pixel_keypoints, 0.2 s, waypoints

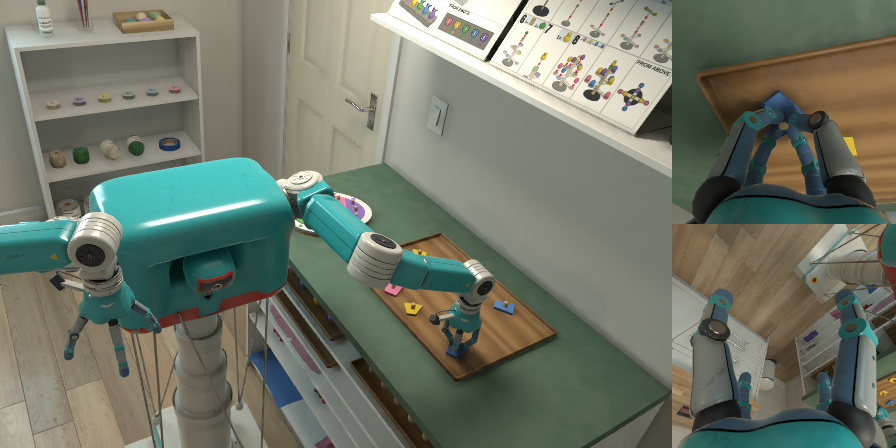R -382 200 1010, -9 82 57, 87 -22 44, 126, tips 0 -73 123, 72 0 123, 0 72 123, -72 0 123. L 305 301 1481, -8 82 57, -91 -29 28, 6, tips 0 9 123, 10 0 123, 0 -11 123, -10 0 123. Base. Camera 1094, 9 -82 -57

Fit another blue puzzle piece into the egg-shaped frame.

R269593500234691500321653500i500500500m500500500r500500500 L629613496616664496623668497t500487493i482500489m500517489r517500489 B500500500
